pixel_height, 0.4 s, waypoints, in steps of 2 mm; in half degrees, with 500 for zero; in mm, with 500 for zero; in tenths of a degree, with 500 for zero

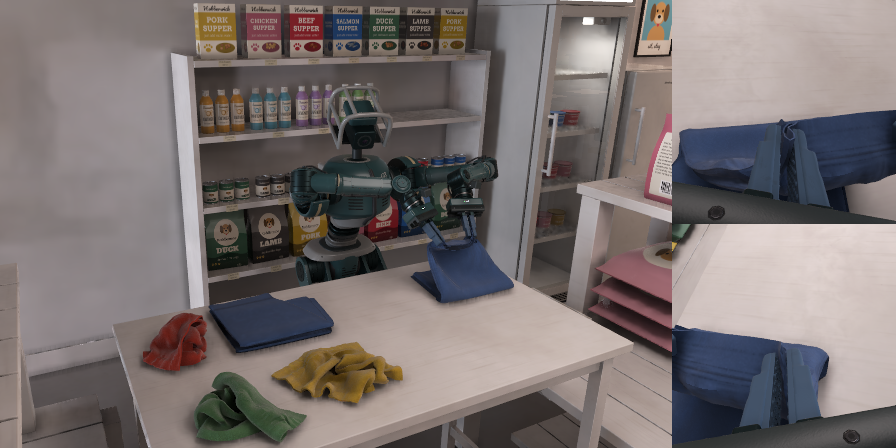R 322 642 1720, 56 67 -48, -66 0 -75, 7. L 432 640 1775, 10 67 -74, -99 -1 -14, 8. Base. Camera 1723, 0 33 95, 100 -1 0

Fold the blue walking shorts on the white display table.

R438240540500500500501 L470233541500500500499 B479501500
